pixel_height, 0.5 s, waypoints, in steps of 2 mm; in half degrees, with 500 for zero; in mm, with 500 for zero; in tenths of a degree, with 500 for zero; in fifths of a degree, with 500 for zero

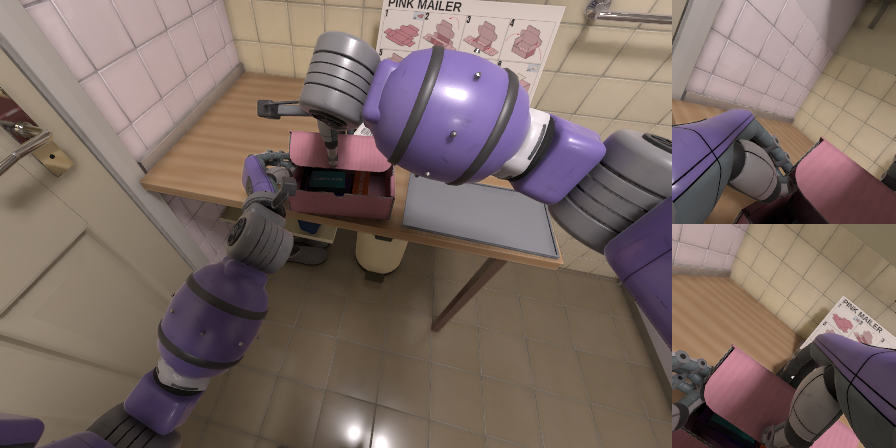R -2 309 417, 1 99 17, 7 -17 98, 54, tips 15 13 125, 21 82 125, 4 81 125, -12 81 122. L -90 357 425, 48 37 80, 81 16 -56, 2, tips 16 -39 125, 21 -57 126, 4 -55 124, -12 -52 122. Base. Head 7 53. Camera 1286, 0 79 61, 100 0 0

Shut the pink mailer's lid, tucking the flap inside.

R334145487500500500501t499499499i500500500m500499500r500500500 L289162464500500500498t500500499i500501499m500500500r500500500 B500500500
